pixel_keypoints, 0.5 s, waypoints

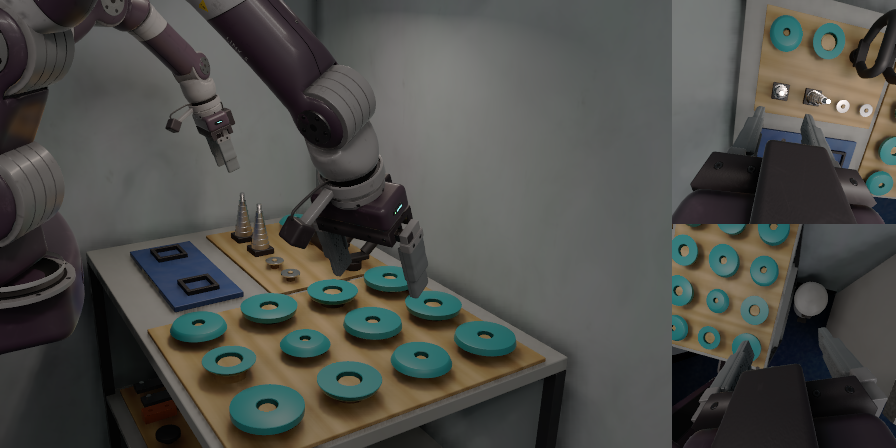R 49 56 781, 23 75 62, 82 20 -54, 94. L -246 -139 1513, 26 85 46, 51 29 -81, 54. Base. Camera 579, 1 -94 -33

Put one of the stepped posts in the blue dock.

R518567542 L380401527 B500500500
